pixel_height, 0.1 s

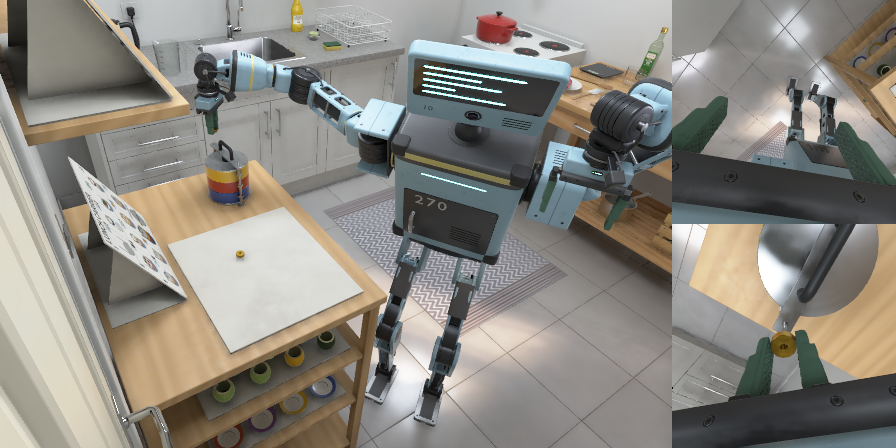R -368 754 1452, 0 100 0, -20 0 -98, 24. L 505 535 752, 0 100 0, -91 0 41, 110. Base. Camera 970, 4 62 79, 100 -6 0

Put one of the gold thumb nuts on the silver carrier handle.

R212130207500502500476 B500500500
